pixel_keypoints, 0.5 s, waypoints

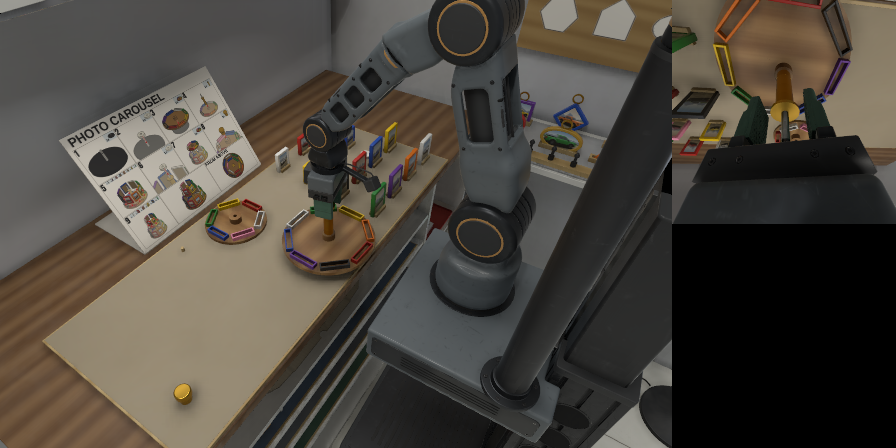R -17 -42 958, -1 73 68, -32 64 -70, 46. Base. Camera 770, -1 -72 -69

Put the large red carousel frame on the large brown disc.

R487263338494343357482369350 B500500500
